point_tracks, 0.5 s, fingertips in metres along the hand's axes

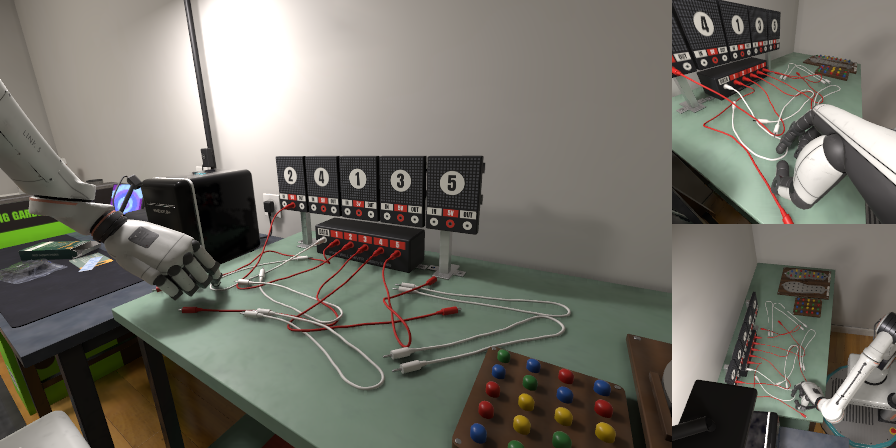R -290 126 706, 25 69 68, 91 7 -41, 7, tips 24 48 155, 30 91 178, 9 62 105, -14 57 93, -31 55 85. Base. Camera 1097, -6 -96 -28
0: (169.3, 245.3, 0.625)
1: (197.6, 279.9, 0.711)
2: (206.7, 281.6, 0.701)
3 thumb: (0.024, 0.048, 0.155)
4 index: (0.030, 0.091, 0.178)
5 middle: (0.009, 0.062, 0.105)
6 ring: (-0.014, 0.057, 0.093)
7 little: (-0.031, 0.055, 0.085)
base: (0.000, 0.000, 0.000)

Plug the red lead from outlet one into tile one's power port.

0: (146.0, 252.6, 0.594)
1: (178.2, 288.0, 0.681)
2: (187.6, 290.0, 0.670)
3 thumb: (0.025, 0.048, 0.154)
4 index: (0.028, 0.092, 0.178)
5 middle: (0.009, 0.062, 0.106)
6 ring: (-0.014, 0.058, 0.093)
7 little: (-0.030, 0.055, 0.084)
